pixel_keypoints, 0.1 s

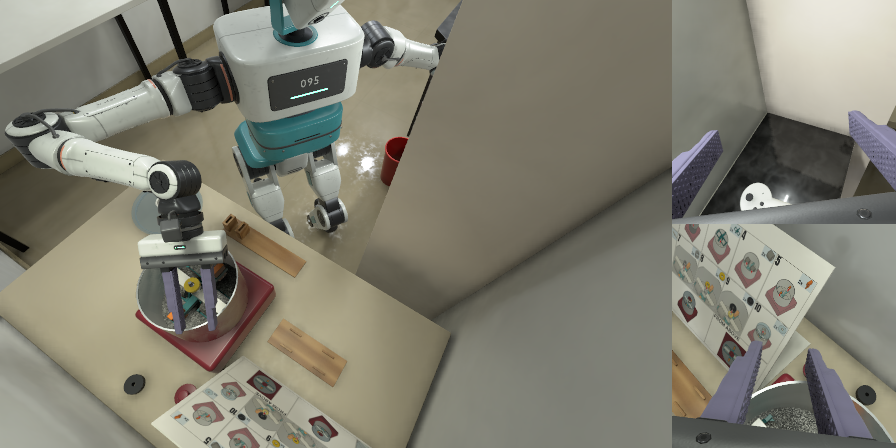R -253 180 566, 3 97 23, -99 6 -14, 44. L 396 -285 763, -12 99 3, -99 -11 -10, 128. Base. Camera 1627, 8 -49 -87

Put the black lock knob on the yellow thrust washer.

R351552500 L667251500 B544500501
